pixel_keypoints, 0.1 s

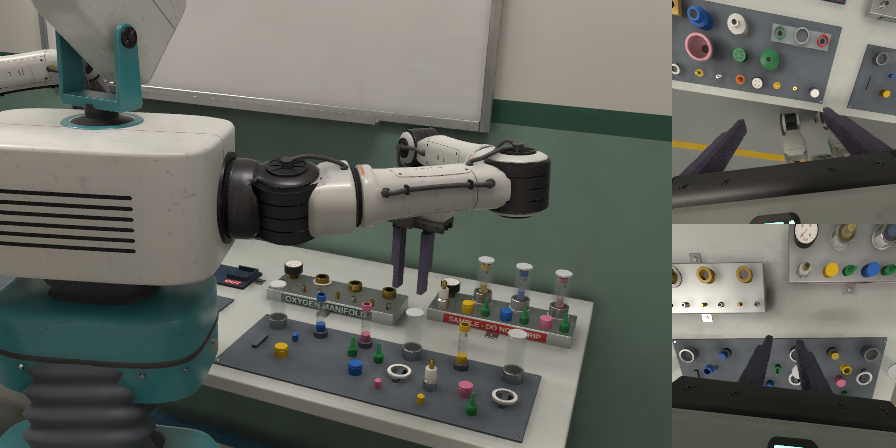R 136 109 1349, -3 94 35, 85 21 -49, 38. L -417 -26 1296, -3 94 34, 100 6 -8, 128. Base. Camera 1435, 3 -94 -34

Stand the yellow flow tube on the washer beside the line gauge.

R598502470579589471608602469 L259378500306480500225474500 B500500500
